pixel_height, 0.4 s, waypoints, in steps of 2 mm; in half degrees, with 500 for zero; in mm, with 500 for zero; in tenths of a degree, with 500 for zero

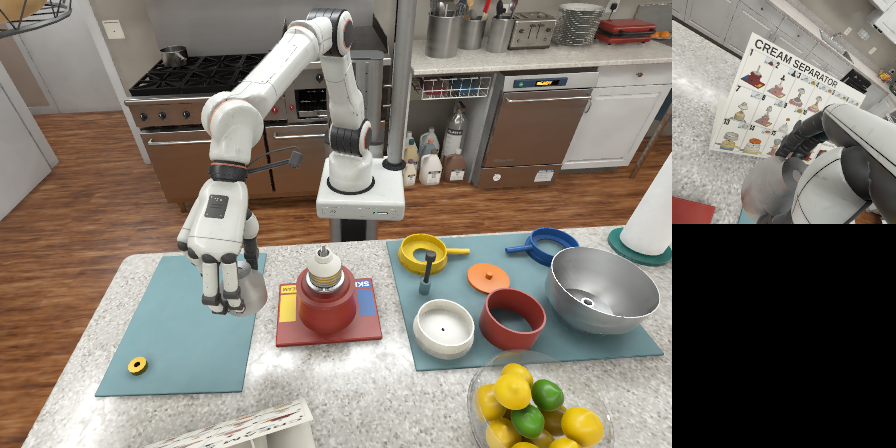R -190 516 452, -1 100 -3, -18 -3 -98, 75, tips 21 17 177, 34 113 178, 9 114 178, -14 59 81, -31 59 72. Base. Camera 1653, -2 64 77, 100 3 0

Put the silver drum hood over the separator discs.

R282243596501500499485t501524497i499487499m500488498r499502499l501500500 B500500500
